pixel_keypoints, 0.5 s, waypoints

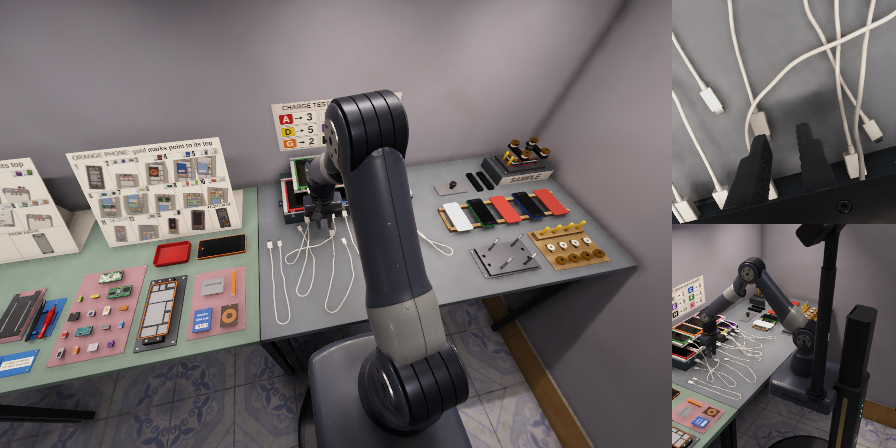R -39 1 860, 0 62 79, -99 13 -10, 23. Base. Head -11 52. Camera 735, 0 -61 -79

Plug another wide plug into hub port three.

R492472529499507525486509526 B500500500 E500500
